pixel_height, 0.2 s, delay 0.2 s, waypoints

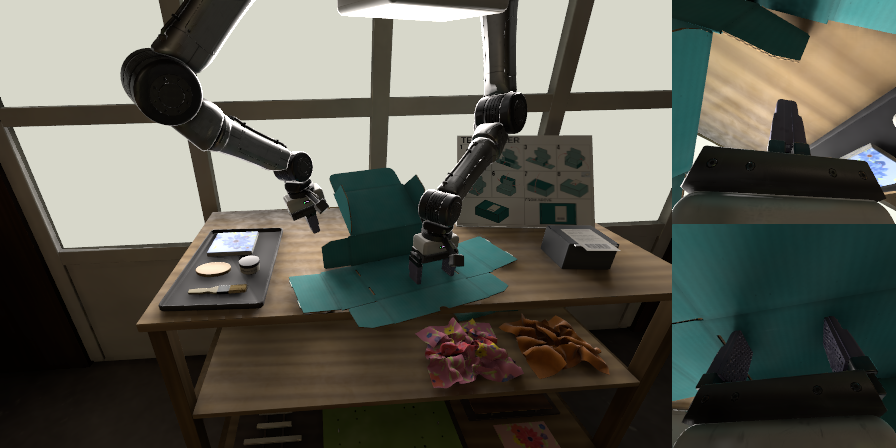R 229 465 694, 0 100 0, -94 0 -34, 84. L -66 383 798, 24 97 9, -91 26 -34, 0. Base. Camera 480, -1 43 90, 100 2 0

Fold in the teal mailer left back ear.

R431274005501499498501 L312226096500500501501 B500500500
